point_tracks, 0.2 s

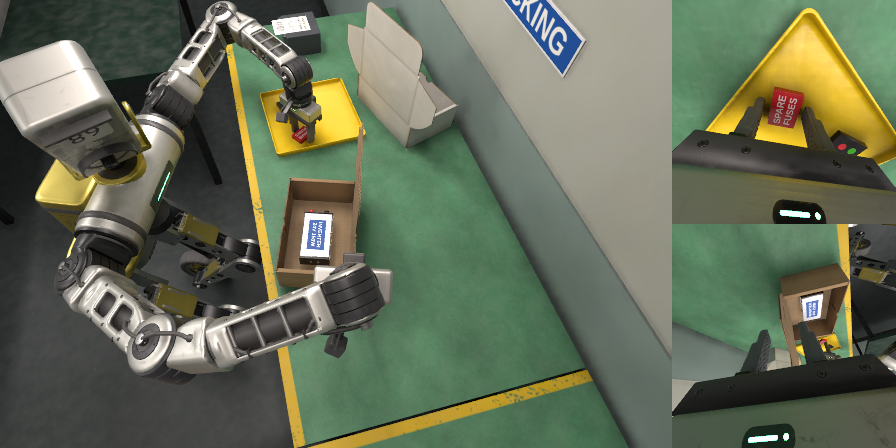R 27 91 689, 3 4 100, -100 -5 3, 40. L -94 -258 1152, 0 50 86, -74 -58 33, 52. Base. Camera 881, 1 -50 -86
0: (351.8, 284.6, 0.570)
1: (368.7, 277.6, 0.688)
2: (333.5, 275.6, 0.690)
10: (298.9, 99.6, 1.048)
11: (293.0, 125.7, 1.164)
12: (311.2, 138.4, 1.140)
base: (0.000, 0.000, 0.000)

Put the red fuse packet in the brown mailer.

10: (298.9, 99.5, 1.048)
11: (293.5, 126.0, 1.163)
12: (310.7, 138.0, 1.141)
